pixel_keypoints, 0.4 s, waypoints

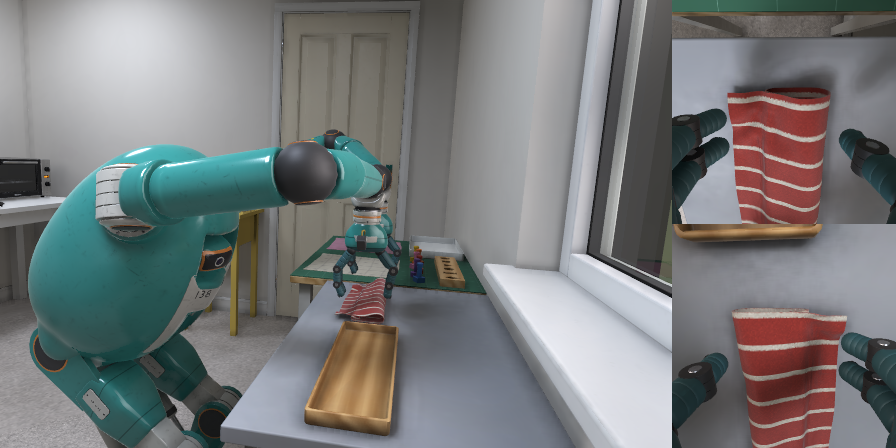R 61 143 934, -3 99 13, -99 -5 15, 82, tips 0 -50 145, 12 49 147, -12 49 147. L 97 116 1126, -3 99 15, 97 7 -22, 81, tips 0 50 145, 12 -49 146, -12 -49 147. Base. Camera 335, 5 -99 -14

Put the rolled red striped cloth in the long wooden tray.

R537518497559604495509596500t500501500i500500500m500500500 L544499501562570502521564500t500500500i500500500m500500500 B500500500
